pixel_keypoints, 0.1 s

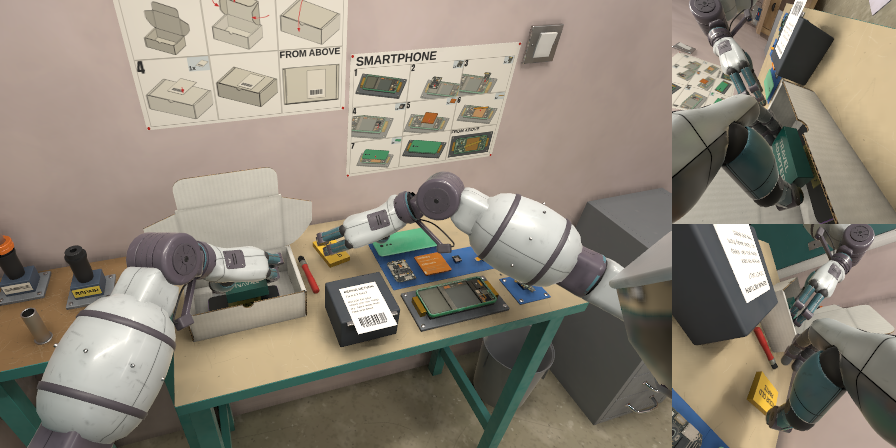R 24 43 988, -35 26 90, -90 17 -40, 73, tips 21 12 153, 30 105 155, 6 105 154. L -188 118 908, -17 34 93, -93 25 -26, 78, tips 22 -9 153, 30 -106 155, 6 -109 154. Base. Camera 712, 2 -79 -61

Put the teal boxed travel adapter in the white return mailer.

R532507500529521501490533498t500500500i500500500m500501500 L409573514390601515429584510t500475498i500515500m500510499 B500500500
